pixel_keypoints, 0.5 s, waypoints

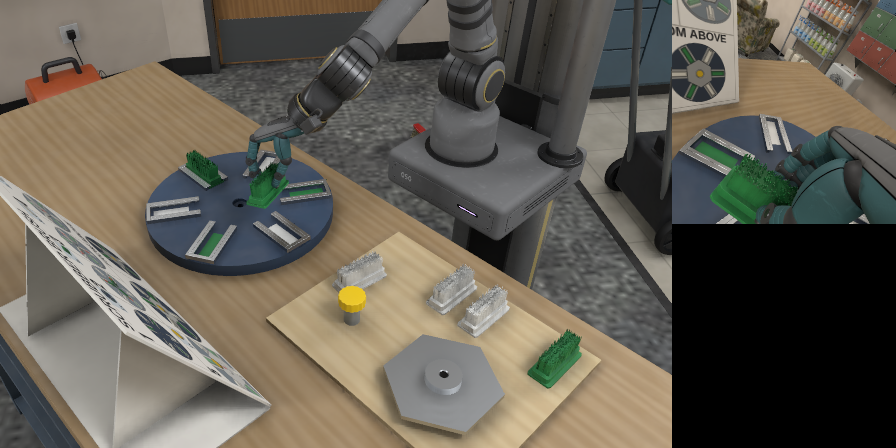R -111 -72 1050, -12 91 40, -91 -27 33, 16, tips 13 24 104, 19 53 105, 3 53 105. Base. Camera 726, 0 -77 -63

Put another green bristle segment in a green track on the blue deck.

R399346571403450570392446563t504536481i497475488m501487494 B500500500
